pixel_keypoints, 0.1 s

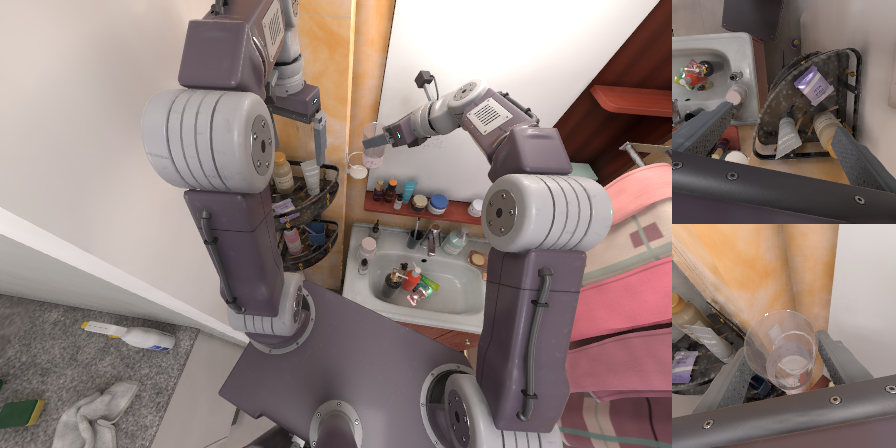R 113 -235 661, -50 -9 86, 73 -57 37, 70. L -88 -166 551, 0 54 84, -90 -36 24, 110. Camera 1819, 0 -54 -84

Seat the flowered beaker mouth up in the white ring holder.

R564346531523372529543353523 L451312502
